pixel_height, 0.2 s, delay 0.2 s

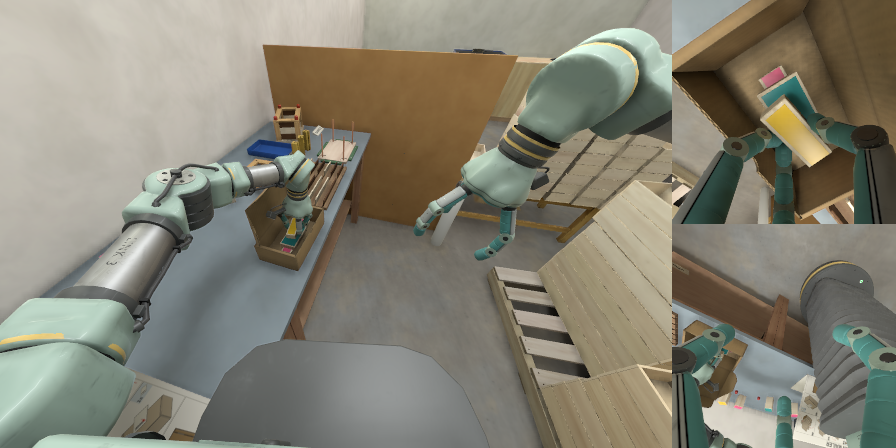R 206 293 282, -26 97 2, -27 -5 -96, 112, tips 0 -64 147, 55 32 147, -56 33 147. L -132 550 527, -13 99 3, -94 -13 32, 20, tips 0 36 147, 3 -7 146, -10 -6 143. Base. Head 3 45. Camera 629, 0 71 71, 100 0 0

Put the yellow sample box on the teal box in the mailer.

R449227336500500500501t500500500i500501501m500500500 L295232053501500500485t500480494i494518492m508509493 B500500500 E499500
